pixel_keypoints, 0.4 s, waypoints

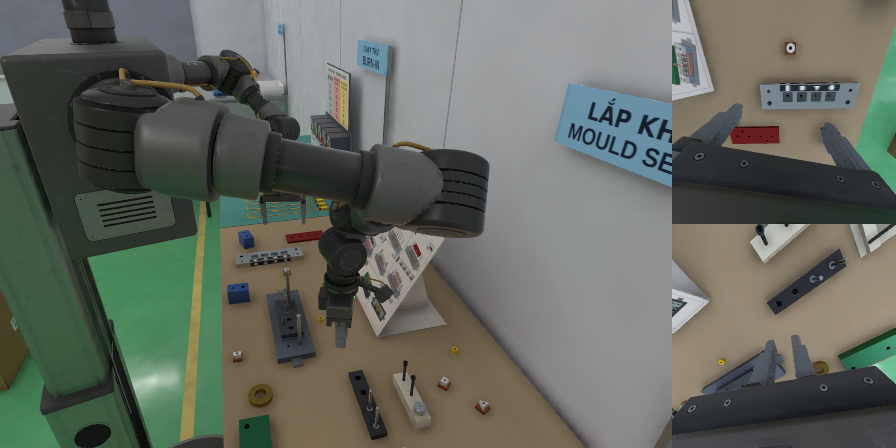R 12 233 845, 0 89 46, -12 46 -88, 22. L -163 -13 1290, 1 89 46, -100 1 0, 110. Base. Camera 728, 0 -89 -46

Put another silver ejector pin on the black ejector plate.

R534645426534704432529729430 L445440500 B500500500
